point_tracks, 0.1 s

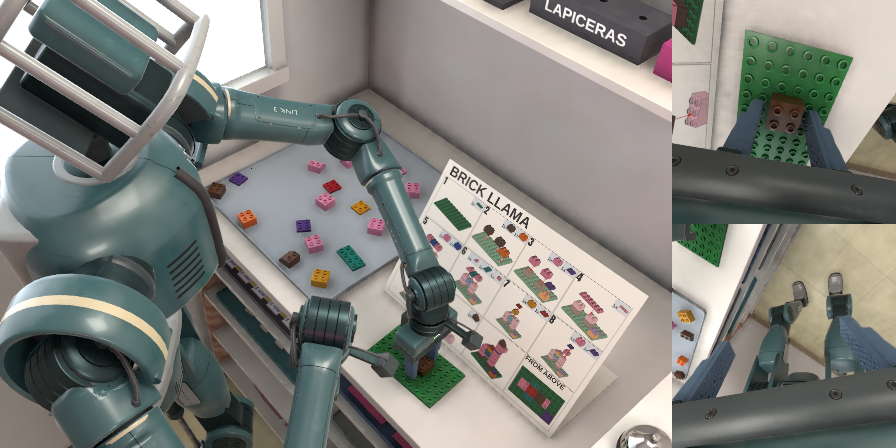R -22 224 1055, -5 49 87, -8 87 -49, 110. L 154 249 1295, 1 70 72, -73 49 -47, 44. Base. Camera 1120, -1 -71 -71
0: (323.3, 347.7, 0.951)
1: (324.0, 333.8, 1.087)
2: (316.1, 419.9, 1.023)
10: (426.1, 321.0, 1.209)
11: (408.4, 371.6, 1.280)
12: (432.5, 350.8, 1.310)
base: (0.000, 0.000, 0.000)

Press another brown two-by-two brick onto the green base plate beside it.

0: (322.8, 347.4, 0.950)
1: (323.6, 333.5, 1.087)
2: (315.8, 419.6, 1.023)
10: (425.9, 320.5, 1.208)
11: (408.5, 371.1, 1.278)
12: (432.7, 350.4, 1.309)
